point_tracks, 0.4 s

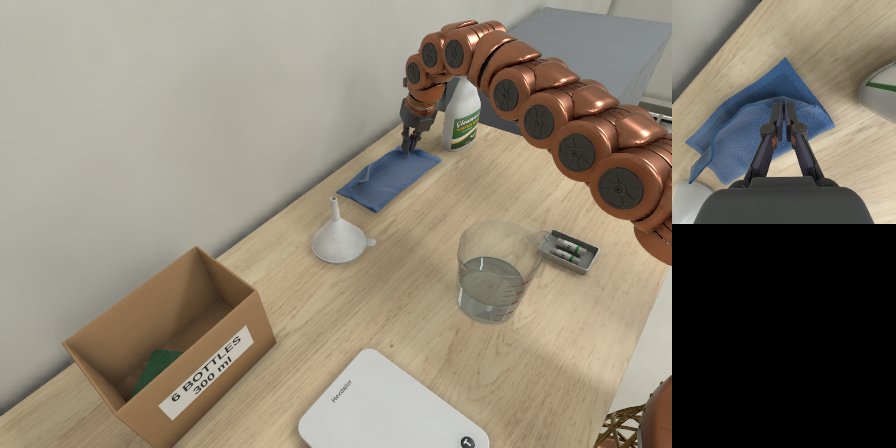R 181 -196 998, -5 54 84, 98 -14 15, 3. Camera 611, -9 -72 -69
0: (418.4, 107.0, 0.897)
1: (403.1, 145.2, 0.996)
2: (411.8, 144.2, 1.000)

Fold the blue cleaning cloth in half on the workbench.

0: (415.3, 109.7, 0.916)
1: (397.7, 142.0, 1.022)
2: (405.2, 142.3, 1.024)
